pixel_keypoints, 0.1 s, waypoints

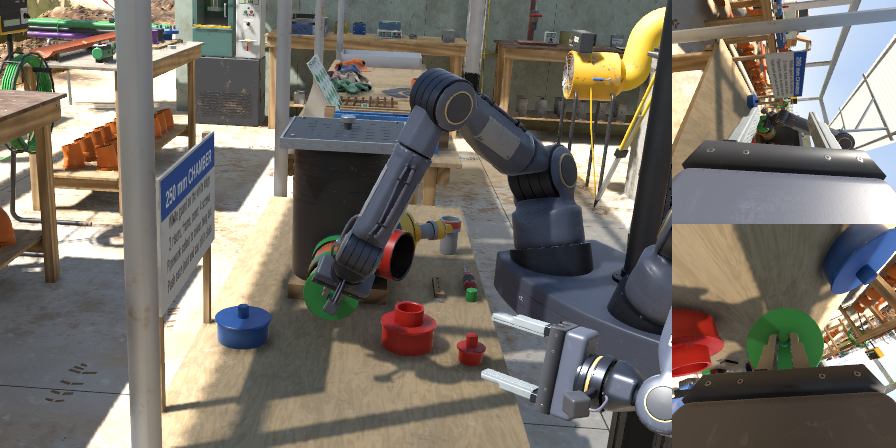R -7 145 1652, -22 40 89, -92 -38 -6, 17. L 214 163 1059, -78 -22 59, 15 -97 -17, 69. Base. Camera 1420, 4 -95 -30

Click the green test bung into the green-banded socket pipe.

R510567513501600512493594513 L746726501666634500652729500 B500500500
